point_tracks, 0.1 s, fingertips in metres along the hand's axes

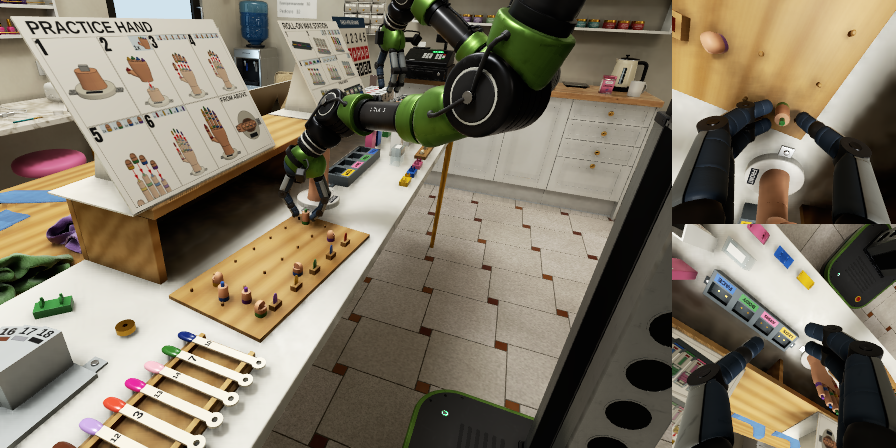R 141 -382 1090, -3 88 47, 40 44 -80, 45, tips 0 -31 146, 12 31 147, -12 31 147. L -70 -29 901, -4 89 46, -99 -10 11, 26, tips 0 22 145, 12 -21 147, -12 -21 147. Base. Camera 433, 4 -89 -46
0: (390.8, 35.5, 1.034)
1: (380.6, 82.0, 1.116)
2: (392.6, 85.8, 1.064)
3 thumb: (0.000, -0.031, 0.146)
4 index: (0.012, 0.031, 0.147)
5 middle: (-0.012, 0.031, 0.147)
10: (304.2, 159.5, 0.846)
11: (294.2, 209.4, 0.904)
12: (314.0, 211.4, 0.899)
13 thumb: (0.000, 0.022, 0.145)
14 index: (0.012, -0.021, 0.147)
15 middle: (-0.012, -0.021, 0.147)
base: (0.000, 0.000, 0.000)

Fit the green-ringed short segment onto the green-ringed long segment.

0: (390.9, 35.5, 1.034)
1: (380.7, 82.0, 1.116)
2: (392.6, 85.7, 1.064)
4 index: (0.012, 0.030, 0.147)
5 middle: (-0.012, 0.030, 0.147)
10: (304.6, 160.5, 0.847)
11: (294.4, 210.2, 0.905)
12: (314.2, 212.2, 0.900)
14 index: (0.012, -0.021, 0.146)
